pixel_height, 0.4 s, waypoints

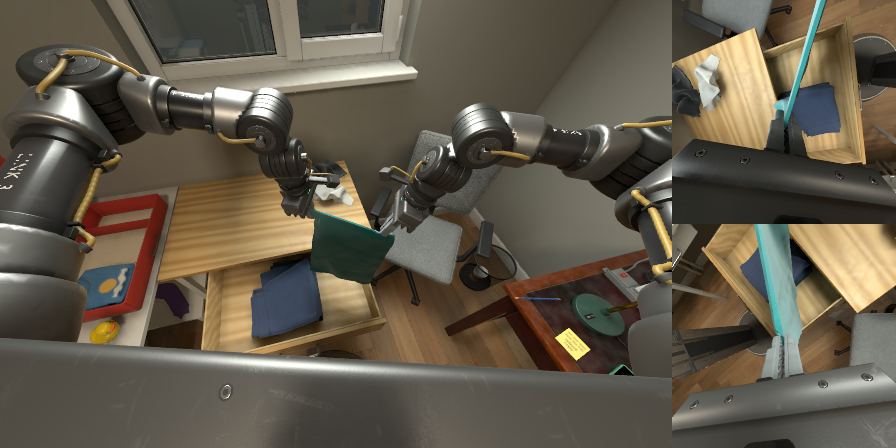R 128 480 325, -37 93 -4, 24 14 96, 4. L -69 482 383, 16 98 14, -27 18 -95, 3. Base. Head 3 54. Camera 1003, 0 81 58, 100 0 0

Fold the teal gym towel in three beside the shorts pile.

R384238517493525500502 L316206517509527499498 B500500500 E499500
